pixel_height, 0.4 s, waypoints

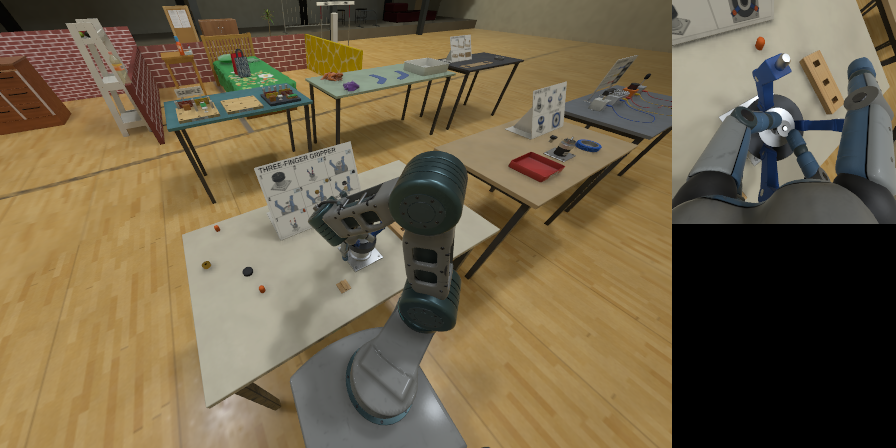R 92 593 520, 40 79 47, 74 2 -67, 16, tips 0 -17 158, 107 0 151, 0 18 158, -107 0 150. Base. Head -24 47. Camera 721, 0 73 69, 100 0 0

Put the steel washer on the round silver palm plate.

R361232124498500501486t500505498i500500500m500492496r500500500 B500500500
